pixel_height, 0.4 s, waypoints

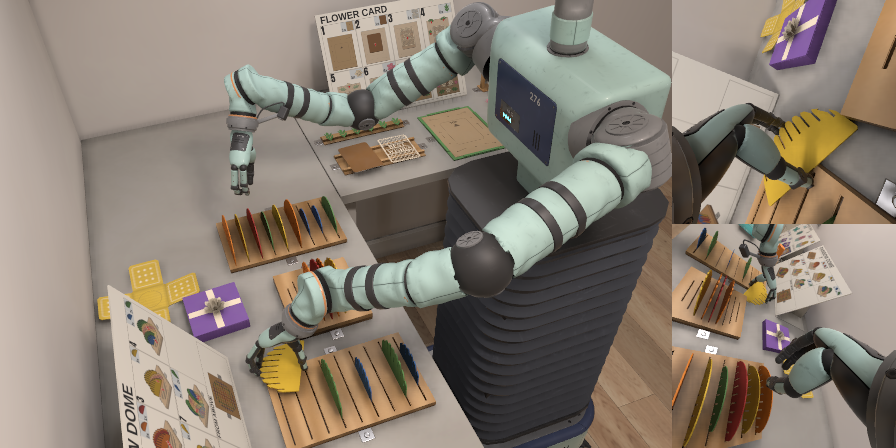R -215 800 1035, 0 100 0, -23 0 -97, 21, tips 13 23 104, 18 56 105, 4 56 105. L -137 953 686, 7 98 -18, 100 -7 -3, 73, tips 12 4 104, 18 -83 106, 3 -80 105. Base. Camera 972, -2 66 75, 100 4 0

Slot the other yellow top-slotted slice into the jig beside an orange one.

R246184172500500500501t500500500i500501500m500500500 L279360037500500500485t500492501i500501501m500504500 B500500500
